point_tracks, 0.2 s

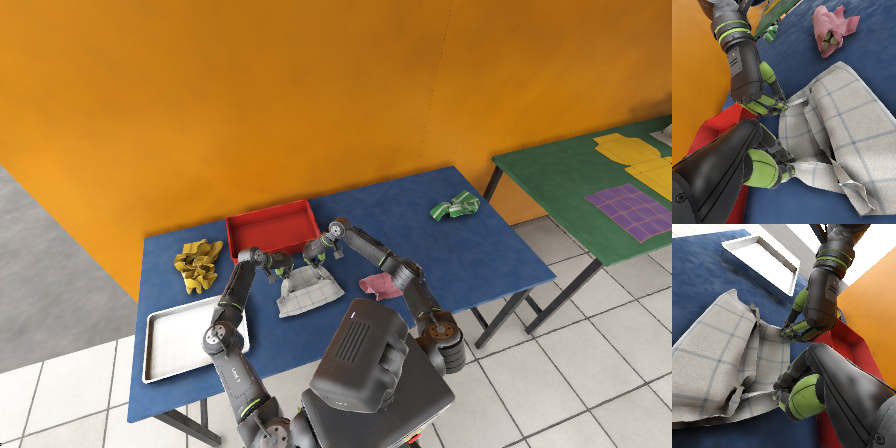R -86 166 1286, 1 67 74, -99 10 -9, 0, tips 15 34 123, 21 46 124, 5 45 124, -13 47 121, -28 49 109. L -195 201 1258, 1 66 75, -77 48 -42, 0, tips 15 -38 125, 22 -49 125, 4 -47 126, -12 -48 121, -28 -49 109. Base. Camera 1909, -2 -67 -74
0: (311.7, 245.9, 1.197)
1: (316.0, 264.1, 1.287)
2: (311.0, 264.7, 1.285)
3: (0.015, 0.034, 0.123)
4: (0.021, 0.046, 0.124)
5: (0.005, 0.045, 0.124)
6: (-0.013, 0.047, 0.121)
7: (-0.028, 0.049, 0.109)
10: (281.3, 256.3, 1.168)
11: (283.2, 275.6, 1.254)
12: (287.5, 272.9, 1.262)
13: (0.015, -0.038, 0.125)
14: (0.022, -0.049, 0.125)
15: (0.004, -0.047, 0.126)
16: (-0.012, -0.048, 0.121)
17: (-0.028, -0.049, 0.109)
base: (0.000, 0.000, 0.000)

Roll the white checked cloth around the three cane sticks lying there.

0: (312.4, 245.2, 1.180)
1: (316.6, 263.8, 1.270)
2: (311.6, 264.4, 1.268)
3: (0.018, 0.058, 0.114)
4: (0.019, 0.032, 0.118)
5: (0.005, 0.039, 0.121)
6: (-0.013, 0.047, 0.122)
7: (-0.027, 0.050, 0.109)
10: (281.4, 255.9, 1.152)
11: (283.3, 275.5, 1.238)
12: (287.7, 272.8, 1.246)
13: (0.019, -0.070, 0.111)
14: (0.019, -0.034, 0.118)
15: (0.005, -0.039, 0.121)
16: (-0.012, -0.048, 0.122)
17: (-0.027, -0.049, 0.109)
